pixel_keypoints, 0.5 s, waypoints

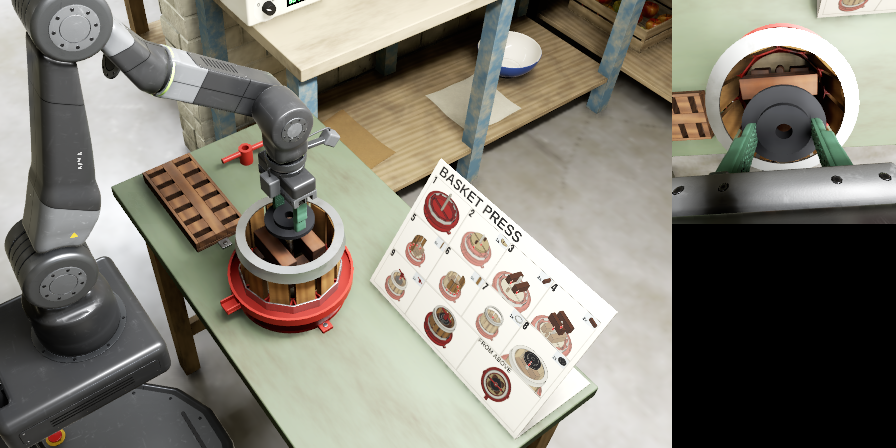R -85 -19 1333, -1 66 75, 60 60 -53, 57. Base. Camera 1210, 1 -66 -75

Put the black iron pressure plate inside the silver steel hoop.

R449412504441467502461500506 B500500500
